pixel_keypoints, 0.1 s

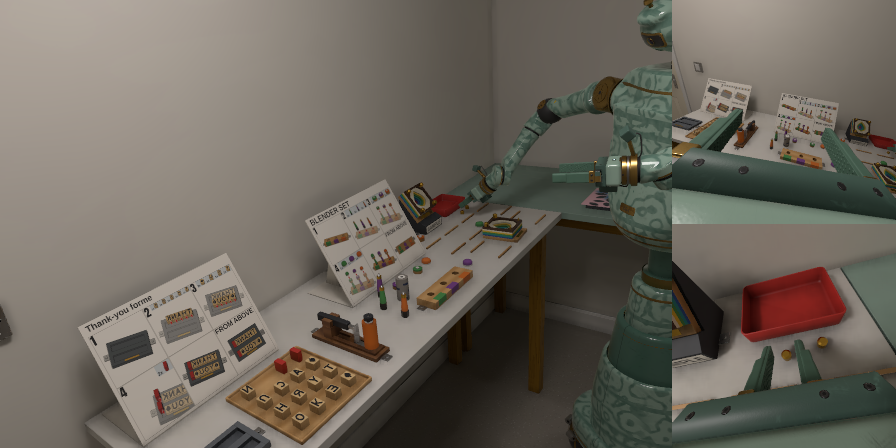R 527 -85 2195, -50 48 72, 64 -36 68, 30. L 516 -117 1223, -87 -1 50, 48 -27 83, 110. Base. Camera 837, -12 -92 -37

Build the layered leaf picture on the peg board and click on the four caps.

R645448504622474504627468504 L782419500 B500500500
